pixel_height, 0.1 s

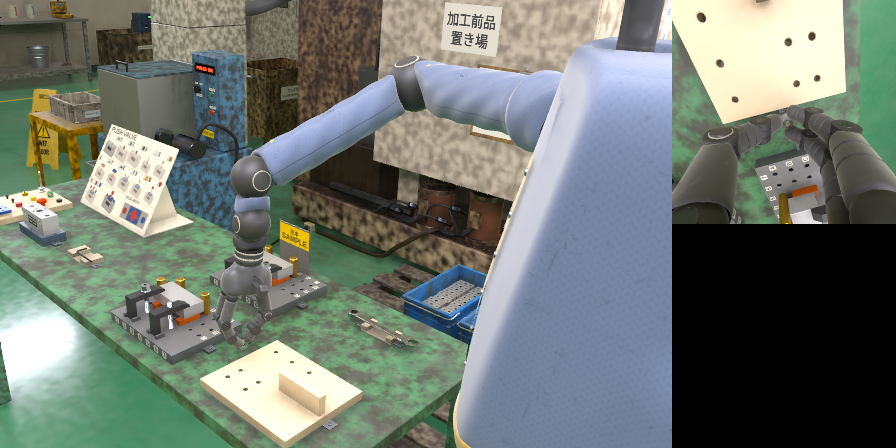R -179 772 1211, -9 99 -6, -87 -11 -49, 4, tips 0 -14 176, 15 13 178, -15 12 178. Base. Camera 825, 1 38 92, 100 -4 0

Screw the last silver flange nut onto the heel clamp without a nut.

R232327065500480500496t500505498i500496498m500496498 B500500500
